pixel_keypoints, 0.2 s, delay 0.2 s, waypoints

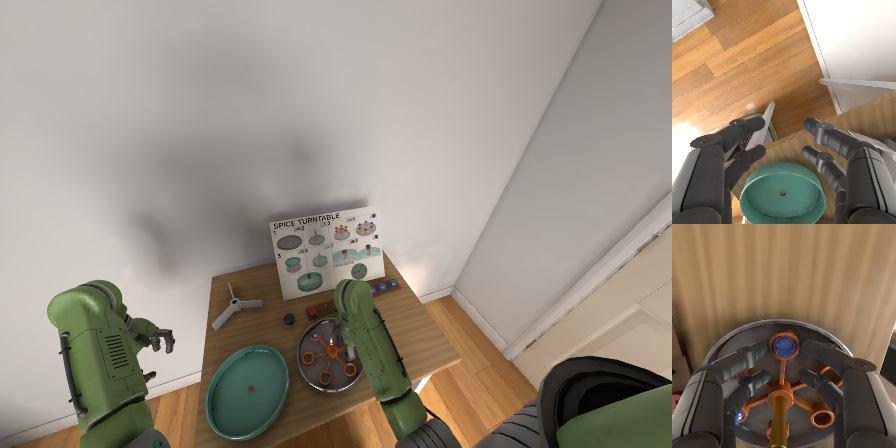R 42 373 697, 0 79 62, 37 57 -73, 38, tips 18 -26 147, 18 28 146, -18 24 146, -18 -24 146. L -473 353 581, 0 79 61, 14 -61 78, 42, tips 19 29 146, 18 -29 146, -18 -29 146, -18 29 146. Base. Camera 754, 0 -79 -61

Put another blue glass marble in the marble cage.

R517632499512652494518674503t500500500i500499500m500502500r500499500 L292668500328681505308724494t500500500i500499500m500500500r500500500 B500500500
